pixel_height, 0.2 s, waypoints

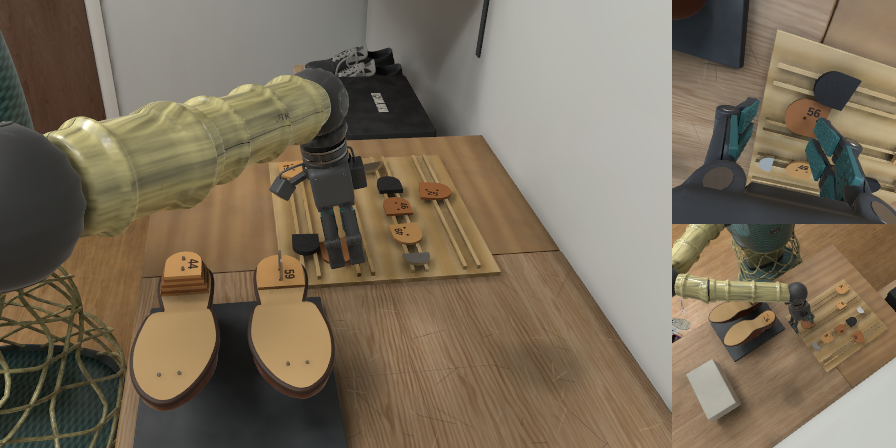R 28 593 799, 19 98 3, -12 0 99, 72. Base. Camera 655, 2 58 82, 100 -3 0

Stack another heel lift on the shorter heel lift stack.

R341238060500500500500 B500500500
